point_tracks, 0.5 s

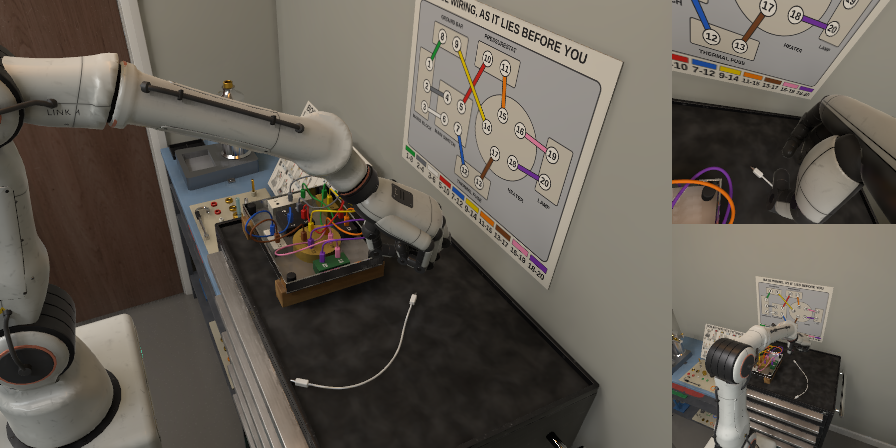R 120 61 950, 3 70 71, 100 4 -8, 8, tips 24 46 154, 25 88 157, 9 62 105, -14 57 94, -30 55 84. Base. Camera 740, 0 -80 -60
0: (408.4, 208.1, 0.865)
1: (395.6, 257.2, 0.951)
2: (411.6, 257.9, 0.949)
3: (0.024, 0.046, 0.154)
4: (0.025, 0.088, 0.157)
5: (0.009, 0.062, 0.105)
6: (-0.014, 0.057, 0.094)
7: (-0.030, 0.055, 0.084)
base: (0.000, 0.000, 0.000)

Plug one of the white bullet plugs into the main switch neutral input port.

0: (404.9, 256.0, 0.889)
1: (400.7, 289.5, 0.990)
2: (415.3, 293.3, 0.981)
4: (0.025, 0.088, 0.156)
6: (-0.014, 0.057, 0.093)
